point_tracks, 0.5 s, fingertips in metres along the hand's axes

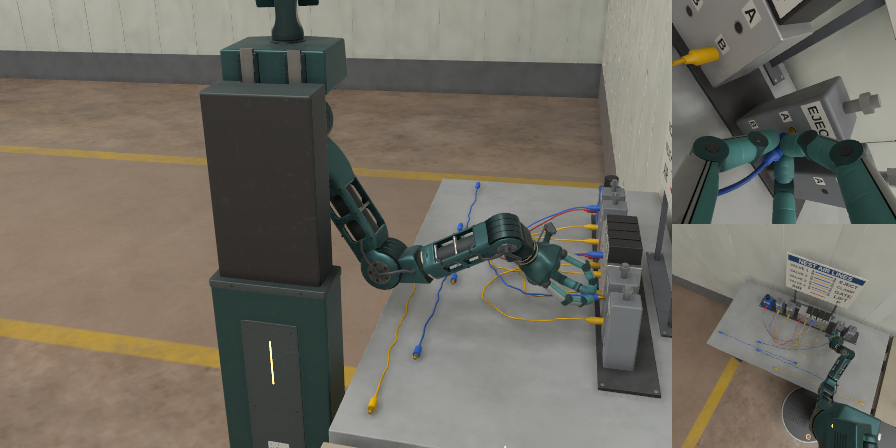R 516 137 1529, 86 51 6, 9 -3 -100, 7, tips 0 -14 152, 5 3 148, -14 8 151. Base. Camera 874, -4 -91 -40
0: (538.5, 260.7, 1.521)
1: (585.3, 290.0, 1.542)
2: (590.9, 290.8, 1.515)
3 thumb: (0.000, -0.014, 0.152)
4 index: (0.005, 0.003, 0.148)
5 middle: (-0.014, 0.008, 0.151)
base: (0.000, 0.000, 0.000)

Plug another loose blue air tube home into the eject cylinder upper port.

0: (543.5, 261.0, 1.518)
1: (591.0, 290.5, 1.536)
2: (595.3, 291.1, 1.516)
3 thumb: (-0.001, -0.002, 0.145)
4 index: (0.002, 0.002, 0.146)
5 middle: (0.001, -0.004, 0.142)
